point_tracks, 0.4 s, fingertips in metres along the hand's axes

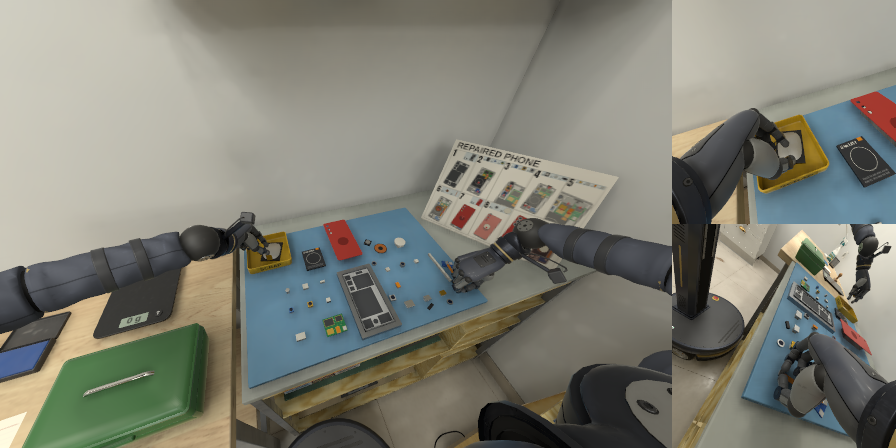R 356 188 631, -6 74 66, -97 10 -20, 0, tips 18 35 106, 19 54 108, 6 43 68, -10 40 60, -21 40 54. L -210 70 664, 45 55 71, 31 65 -70, 6, tips 15 -32 125, 16 -62 126, 7 -44 74, -10 -40 66, -21 -39 59. Base. Camera 1460, 0 -73 -68
0: (482.6, 262.9, 0.551)
1: (464.4, 289.0, 0.633)
2: (458.3, 290.2, 0.629)
3 thumb: (0.018, 0.035, 0.106)
4 index: (0.019, 0.054, 0.108)
5 middle: (0.006, 0.043, 0.068)
6 ring: (-0.010, 0.040, 0.060)
7 little: (-0.021, 0.040, 0.054)
10: (233.2, 224.6, 0.579)
11: (264.7, 249.8, 0.655)
12: (263.9, 243.5, 0.673)
13 thumb: (0.015, -0.032, 0.125)
14 index: (0.016, -0.062, 0.126)
15 middle: (0.007, -0.044, 0.074)
16 ring: (-0.010, -0.040, 0.066)
17 little: (-0.021, -0.039, 0.059)
base: (0.000, 0.000, 0.000)

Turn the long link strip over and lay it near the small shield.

0: (485.5, 264.0, 0.544)
1: (466.7, 290.3, 0.626)
2: (460.5, 291.4, 0.622)
3 thumb: (0.018, 0.040, 0.104)
4 index: (0.020, 0.051, 0.106)
5 middle: (0.006, 0.043, 0.064)
6 ring: (-0.010, 0.041, 0.058)
7 little: (-0.021, 0.040, 0.052)
10: (233.1, 224.7, 0.578)
11: (264.6, 249.8, 0.655)
12: (263.8, 243.6, 0.672)
14 index: (0.016, -0.061, 0.125)
15 middle: (0.007, -0.044, 0.075)
